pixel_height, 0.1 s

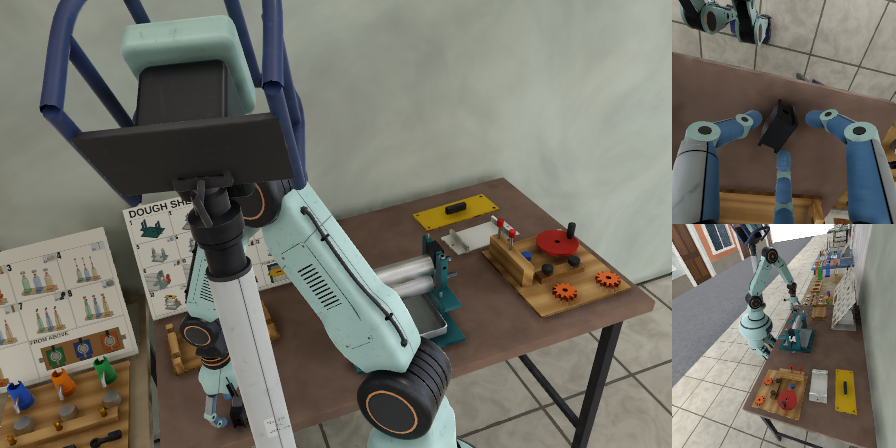R -306 935 708, 0 100 0, -100 0 0, 58, tips 0 -37 147, 32 18 146, -32 18 147. Base. Camera 978, -5 57 82, 100 10 0

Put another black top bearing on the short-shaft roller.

R233406042500500500483t500512500i490494500m510494500
